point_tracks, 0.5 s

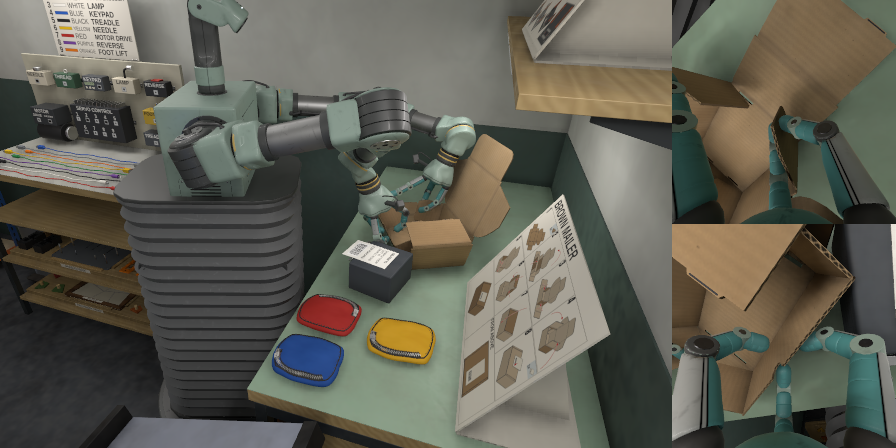R 139 30 1146, 37 79 49, -92 40 5, 36, tips 0 -26 132, 23 11 132, -22 13 132. L 255 -51 1293, -37 84 40, 23 -34 91, 67, tips 0 2 144, 96 -56 129, -1 -12 146. Base. Camera 645, 1 -87 -49
0: (372.9, 197.1, 1.087)
1: (397.4, 230.1, 1.145)
2: (378.0, 238.5, 1.147)
3: (0.000, -0.026, 0.132)
4: (0.023, 0.011, 0.132)
5: (-0.022, 0.013, 0.132)
10: (439.3, 170.4, 1.245)
11: (421.2, 201.8, 1.333)
12: (419.8, 210.6, 1.253)
13: (0.000, 0.002, 0.144)
14: (0.096, -0.056, 0.129)
15: (-0.001, -0.012, 0.146)
base: (0.000, 0.000, 0.000)

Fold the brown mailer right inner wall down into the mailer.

0: (372.9, 200.9, 1.086)
1: (395.8, 233.7, 1.146)
2: (380.2, 240.5, 1.149)
3: (0.000, -0.021, 0.132)
4: (0.017, 0.010, 0.132)
5: (-0.017, 0.010, 0.132)
10: (439.3, 171.4, 1.246)
11: (420.9, 202.5, 1.333)
12: (419.5, 211.3, 1.255)
13: (0.000, -0.007, 0.139)
14: (0.100, -0.057, 0.125)
15: (0.002, 0.003, 0.141)
